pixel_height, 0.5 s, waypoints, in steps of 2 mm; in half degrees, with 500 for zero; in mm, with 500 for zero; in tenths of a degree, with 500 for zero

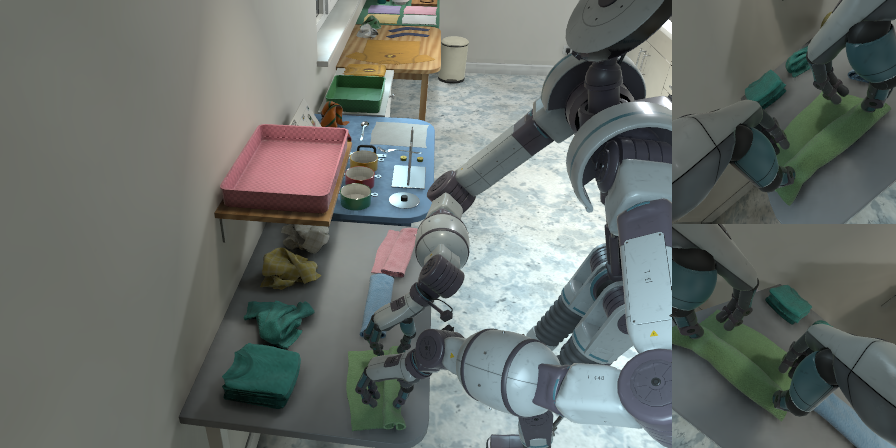R 129 1096 1055, 0 100 0, -100 0 -1, 33, tips 21 31 153, 30 85 154, 6 85 154. L 106 1097 896, 0 100 -1, 94 0 -33, 32, tips 21 -31 153, 30 -84 154, 6 -84 155. Base. Camera 1892, -1 56 83, 100 1 0

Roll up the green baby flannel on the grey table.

R383344403500500501500t500501500i500500500m500500500 L377394402500500501501t500499500i500500501m500499500 B500500500
